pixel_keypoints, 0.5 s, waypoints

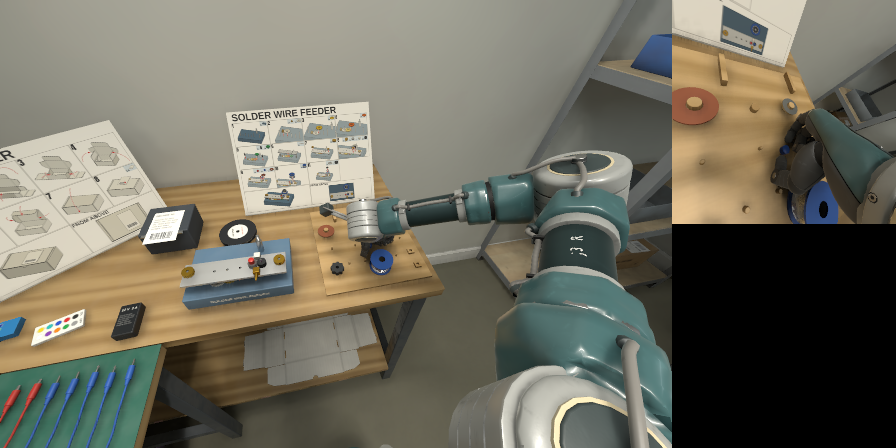R 95 66 726, 0 71 70, 49 -61 62, 12, tips 18 28 106, 17 66 107, 6 44 74, -10 40 66, -21 39 59. Base. Head -31 44. Camera 555, 0 -72 -70

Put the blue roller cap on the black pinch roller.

R537487501531538505534530496t500506500i501492501m500500500r500500499l500500500 B500500500 E500500
